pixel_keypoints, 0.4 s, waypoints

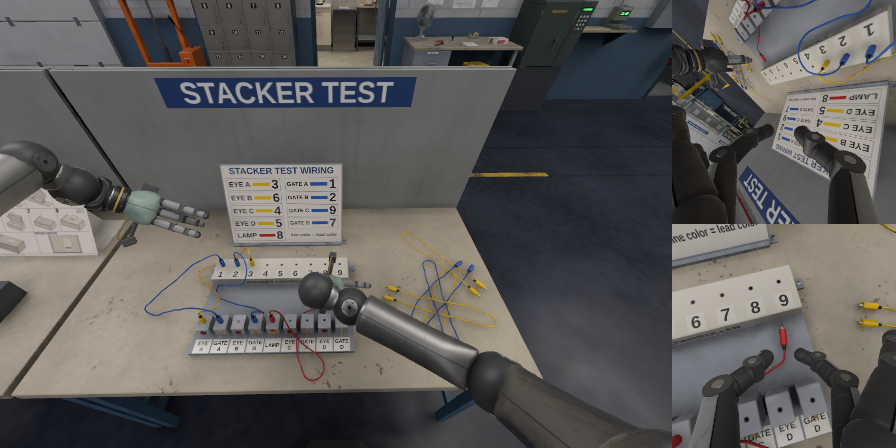R -10 193 775, 13 23 96, 98 10 -16, 23, tips 0 -21 145, 23 103 129, 0 20 147, -23 103 129. L -362 -4 674, 72 31 62, -62 -9 78, 23, tips 0 21 145, 23 -102 129, 0 -19 147, -23 -99 133. Base. Head 0 45. Camera 790, 0 -70 -71

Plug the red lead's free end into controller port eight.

R493616540491604535502607540t500501500i500500500m500500500r500500500 L305472501358495506362497497t500500500i500500500m500500500r500497497 B500500500
